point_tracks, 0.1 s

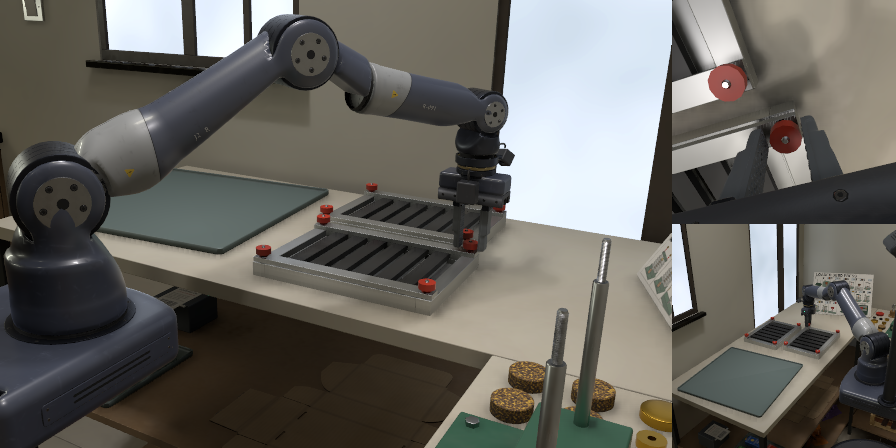R 230 30 1199, -2 95 30, 87 16 -46, 32. Base. Camera 445, 1 -95 -31
0: (474.5, 172.3, 1.162)
1: (454.9, 237.9, 1.211)
2: (483.8, 243.1, 1.187)
base: (0.000, 0.000, 0.000)

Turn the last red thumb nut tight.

0: (474.9, 172.3, 1.162)
1: (454.1, 240.2, 1.199)
2: (484.3, 241.0, 1.198)
